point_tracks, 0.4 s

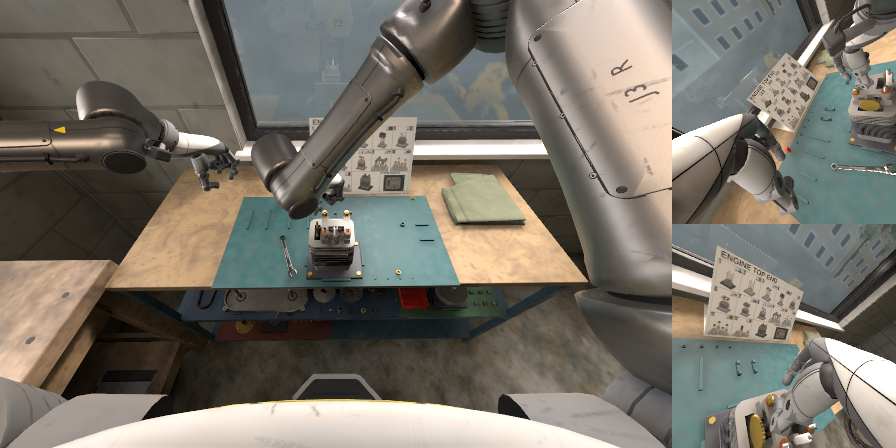R -30 -47 598, 2 62 78, 69 -57 44, 10, tips 17 32 122, 18 70 124, 7 47 81, -11 43 72. L -286 -106 572, 0 64 77, -58 62 -52, 13, tips 16 -30 123, 18 -72 124, 7 -47 80, -11 -44 71. Base. Head 0 50. Camera 669, 0 -64 -77
0: (320.4, 168.7, 0.504)
1: (319.6, 208.3, 0.592)
2: (327.6, 202.2, 0.605)
3: (0.017, 0.032, 0.122)
4: (0.018, 0.070, 0.124)
5: (0.007, 0.047, 0.081)
6: (-0.011, 0.043, 0.072)
10: (201.6, 137.3, 0.480)
11: (217.4, 184.8, 0.563)
12: (228.5, 177.9, 0.580)
13: (0.016, -0.030, 0.123)
14: (0.018, -0.072, 0.124)
15: (0.007, -0.047, 0.080)
16: (-0.011, -0.044, 0.071)
base: (0.000, 0.000, 0.000)
head: (-0.002, 0.873)

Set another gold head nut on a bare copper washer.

0: (333.1, 169.6, 0.496)
1: (330.7, 210.2, 0.582)
2: (336.9, 202.3, 0.599)
3: (0.017, 0.030, 0.122)
4: (0.018, 0.071, 0.124)
5: (0.006, 0.047, 0.081)
10: (201.5, 137.4, 0.480)
11: (217.4, 184.8, 0.563)
12: (228.2, 178.0, 0.581)
base: (0.000, 0.000, -0.001)
